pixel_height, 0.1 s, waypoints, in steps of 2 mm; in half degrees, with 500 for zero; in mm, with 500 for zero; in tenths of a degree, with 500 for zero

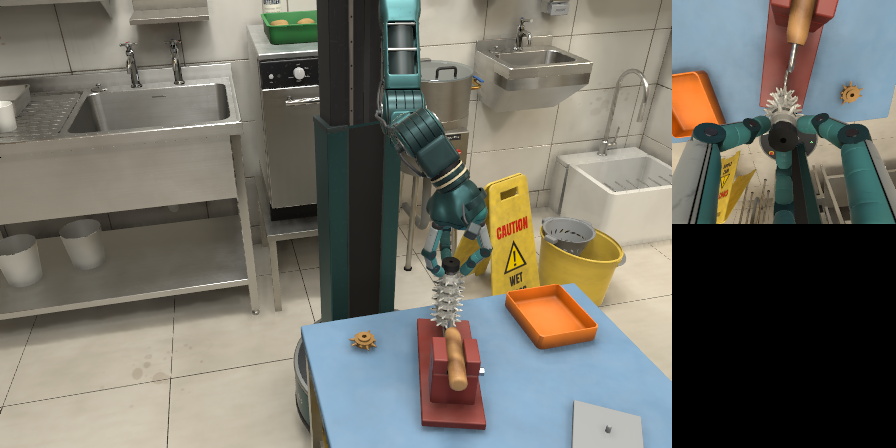R 189 561 818, -1 100 -1, -90 0 43, 33, tips 0 -25 151, 22 12 152, -21 12 152. Base. Camera 1591, -1 50 86, 100 2 0

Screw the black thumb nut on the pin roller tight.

R449263515501447500502t500499501i502501500m499501500 B500500500
